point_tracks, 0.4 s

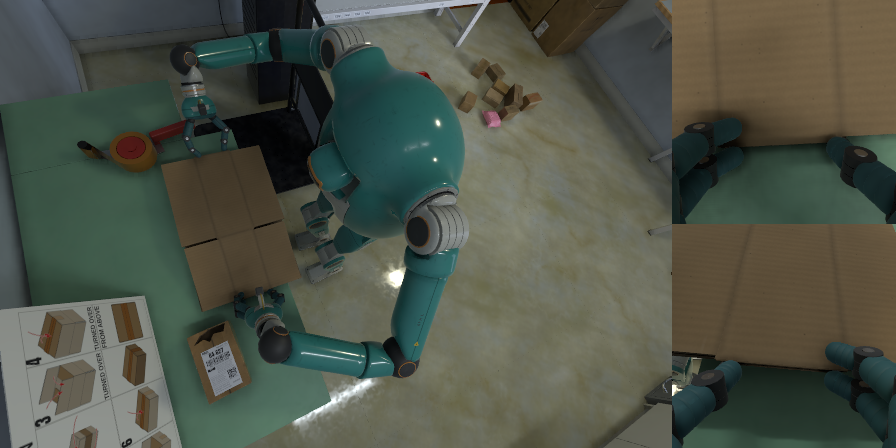R -373 -222 933, 10 88 46, -84 32 -44, 60, tips 0 -40 145, 12 38 146, -12 37 146. L -220 199 868, -40 -23 89, 92 -16 37, 61, tips 0 40 145, 12 -38 147, -12 -37 146. Base. Camera 931, 21 -33 -92
0: (197.1, 105.2, 0.878)
1: (222.7, 145.1, 0.950)
2: (195.2, 150.9, 0.915)
3: (0.000, -0.040, 0.145)
4: (0.012, 0.038, 0.146)
5: (-0.012, 0.037, 0.146)
10: (264.0, 316.9, 0.762)
11: (269.9, 291.7, 0.883)
12: (240.4, 298.9, 0.853)
13: (0.000, 0.040, 0.145)
14: (0.012, -0.038, 0.147)
15: (-0.012, -0.037, 0.146)
base: (0.000, 0.000, 0.000)

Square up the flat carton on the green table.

0: (196.3, 103.3, 0.863)
1: (222.6, 143.9, 0.935)
2: (194.9, 150.0, 0.900)
3: (0.000, -0.038, 0.145)
4: (0.012, 0.038, 0.147)
5: (-0.012, 0.040, 0.147)
10: (265.4, 320.3, 0.768)
11: (269.7, 291.4, 0.885)
12: (240.3, 298.9, 0.854)
13: (0.000, 0.039, 0.146)
15: (-0.012, -0.038, 0.147)
